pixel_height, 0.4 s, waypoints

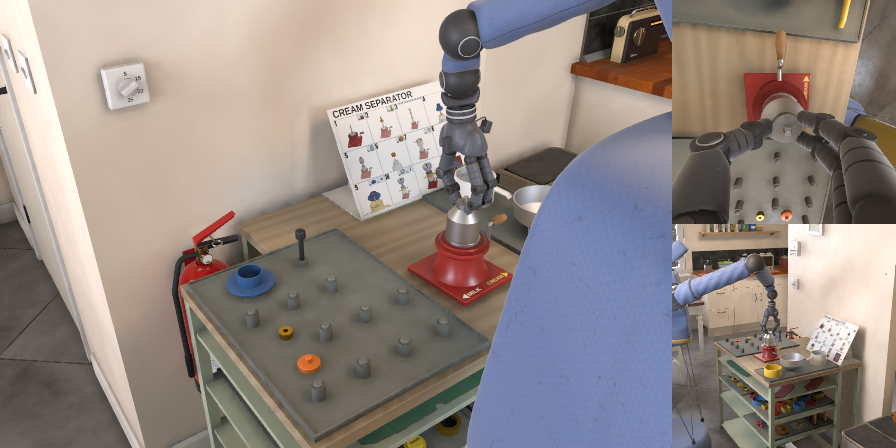R 256 649 1193, 10 99 -6, 56 -10 -82, 28, tips 0 -25 176, 15 25 178, -15 26 178. Base. Camera 849, -1 51 86, 100 3 0

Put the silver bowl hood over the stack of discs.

R464197202500500498485t500528487i500479493m500475491 B500500500
